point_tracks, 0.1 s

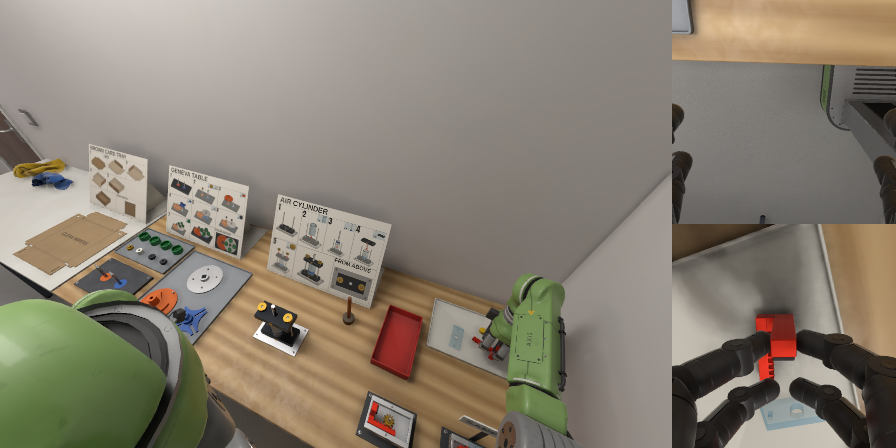R 441 344 718, 0 75 66, -65 50 -57, 13, tips 18 -14 146, 18 15 146, -18 11 145, -18 -11 145. L -360 333 559, 0 75 66, 92 26 -30, 126, tips 18 74 147, 18 -74 147, -18 -74 147, -18 74 147. Base. Camera 788, 0 -75 -66
0: (509.5, 323.2, 0.638)
1: (492.0, 339.6, 0.727)
2: (488.5, 348.5, 0.708)
3: (0.018, -0.014, 0.146)
4: (0.018, 0.015, 0.146)
5: (-0.018, 0.011, 0.145)
6: (-0.018, -0.011, 0.145)
10: (145.7, 350.6, 0.480)
11: (197.3, 388.4, 0.538)
12: (149.3, 359.5, 0.581)
13: (0.018, 0.074, 0.147)
14: (0.018, -0.074, 0.147)
15: (-0.018, -0.074, 0.147)
16: (-0.018, 0.074, 0.147)
base: (0.000, 0.000, 0.000)

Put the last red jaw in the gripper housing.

0: (509.5, 323.2, 0.638)
1: (491.4, 341.3, 0.723)
2: (489.2, 346.7, 0.712)
3: (0.018, 0.012, 0.132)
4: (0.018, -0.022, 0.124)
5: (-0.018, -0.021, 0.125)
6: (-0.018, 0.021, 0.125)
10: (145.7, 350.7, 0.480)
11: (197.3, 388.5, 0.537)
12: (149.2, 359.5, 0.581)
